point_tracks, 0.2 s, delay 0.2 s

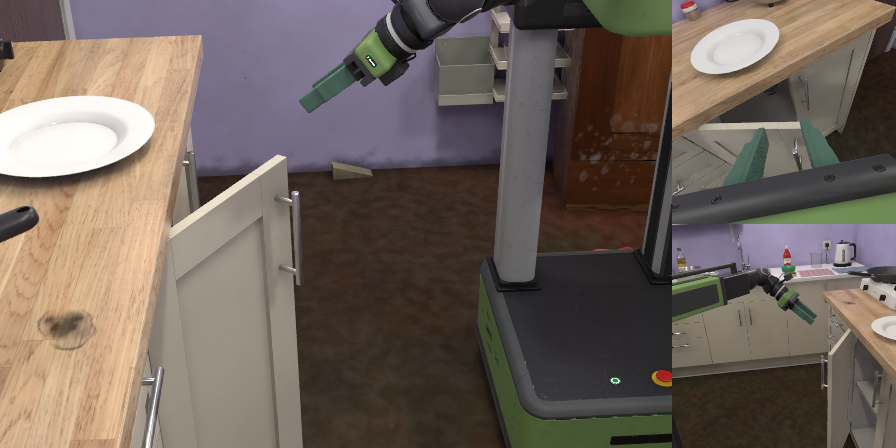R -27 -184 1410, -71 43 56, 33 -50 80, 42. Camera 1571, -2 -85 -52
0: (377.8, 48.7, 1.343)
1: (308.3, 102.1, 1.385)
2: (323.6, 84.9, 1.435)

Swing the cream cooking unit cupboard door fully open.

0: (377.5, 76.2, 1.364)
1: (309.2, 128.2, 1.407)
2: (324.3, 110.4, 1.456)
